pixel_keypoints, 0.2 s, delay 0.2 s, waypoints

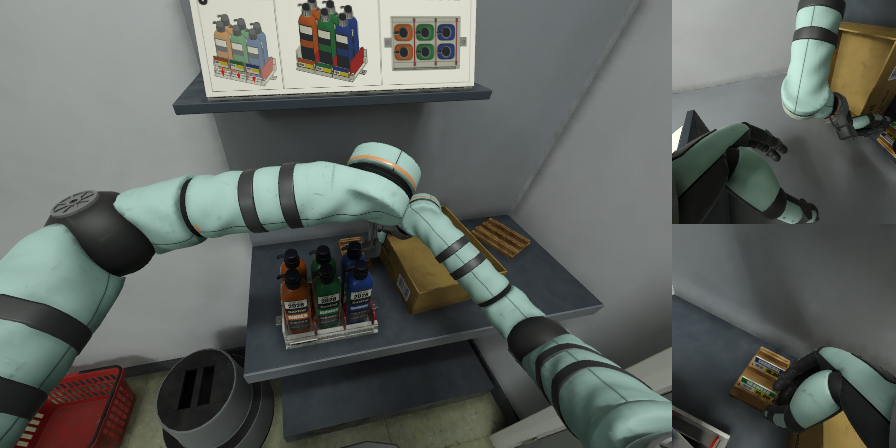R 98 65 698, -33 79 51, -8 -56 82, 17, tips 12 25 104, 18 54 105, 3 54 105. L 67 -62 472, -37 -2 93, -88 32 -35, 63, tips 13 -2 105, 17 -78 105, 3 -77 105. Base. Head -11 38. Camera 1438, 1 -75 -67

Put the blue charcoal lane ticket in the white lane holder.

R539471552526528564525518551t500500500 L578436500517457502553440498t500500500i500500500m500499500 B500500500
